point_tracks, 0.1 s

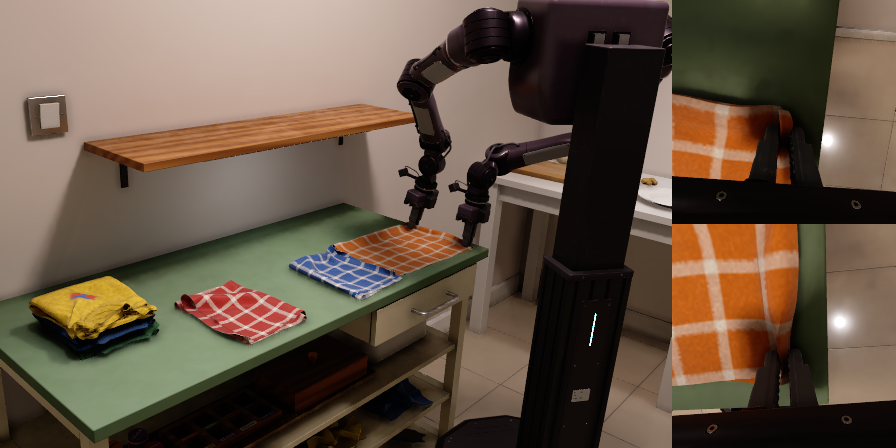R 388 54 2010, -13 93 35, 68 -18 71, 8. L 244 1 2141, -22 88 42, 68 -17 72, 10. Base. Camera 1492, 4 -94 -33
0: (474.5, 203.2, 1.968)
1: (463.5, 242.1, 2.000)
2: (468.7, 240.2, 2.020)
10: (422.9, 189.2, 2.090)
11: (415.1, 222.6, 2.152)
12: (409.4, 224.2, 2.130)
base: (0.000, 0.000, 0.000)

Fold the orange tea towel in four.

0: (473.9, 204.5, 1.965)
1: (462.9, 243.4, 1.997)
2: (467.9, 241.6, 2.017)
10: (421.9, 190.1, 2.088)
11: (413.6, 223.6, 2.147)
12: (408.9, 225.0, 2.130)
